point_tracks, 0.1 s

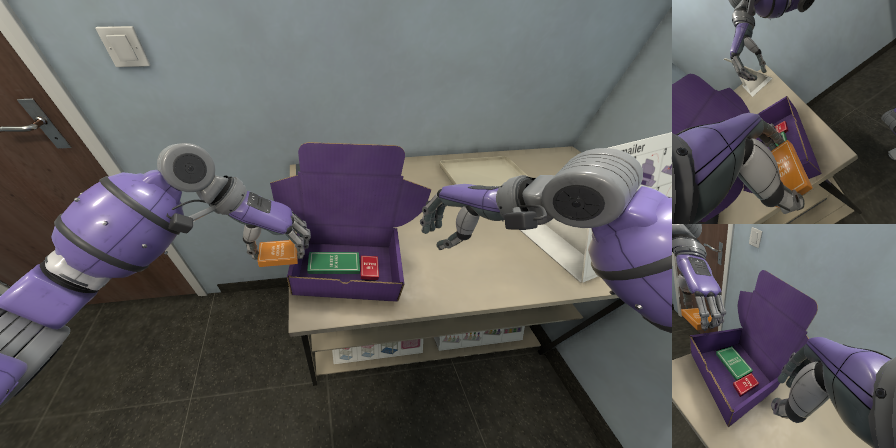R 182 21 478, -21 68 70, -40 -72 57, 25, tips 15 28 123, 21 67 125, 4 69 125, -13 70 122. L -116 56 521, -1 70 72, -100 6 -7, 71, tips 15 -4 124, 21 -90 126, 4 -90 125, -13 -90 121. Base. Camera 1357, 0 -70 -72
0: (473.0, 182.4, 0.393)
1: (442.7, 243.7, 0.465)
2: (427.5, 225.6, 0.490)
3: (0.015, 0.028, 0.123)
4: (0.021, 0.067, 0.125)
5: (0.004, 0.069, 0.125)
6: (-0.013, 0.070, 0.122)
10: (265.8, 206.7, 0.435)
11: (253.6, 253.0, 0.518)
12: (299.8, 249.8, 0.525)
13: (0.015, -0.004, 0.124)
14: (0.021, -0.090, 0.126)
15: (0.004, -0.090, 0.125)
16: (-0.013, -0.090, 0.121)
base: (0.000, 0.000, 0.000)

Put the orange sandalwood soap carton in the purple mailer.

0: (468.5, 153.8, 0.372)
1: (433.1, 220.2, 0.449)
2: (420.0, 198.4, 0.477)
3: (0.015, 0.024, 0.124)
4: (0.021, 0.070, 0.125)
5: (0.004, 0.069, 0.126)
10: (296.4, 210.5, 0.442)
11: (283.5, 254.2, 0.527)
12: (321.2, 253.9, 0.528)
13: (0.016, -0.028, 0.122)
14: (0.021, -0.077, 0.125)
15: (0.004, -0.083, 0.125)
16: (-0.013, -0.087, 0.122)
